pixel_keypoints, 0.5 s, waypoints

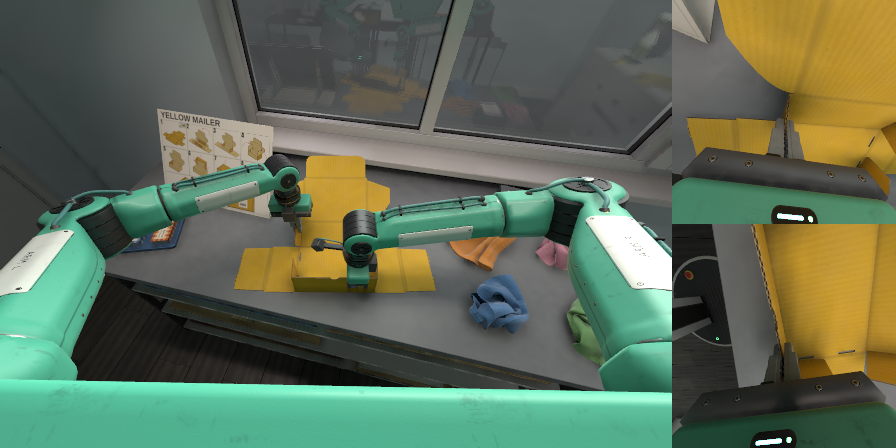R 49 152 672, 0 65 76, 1 -76 65, 3. L -116 12 779, 8 65 75, 100 0 -10, 2. Base. Head 1 50. Camera 677, 0 -64 -77

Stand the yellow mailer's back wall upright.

R520548502518590506517582498 L442518413460523461455522461 B500500500
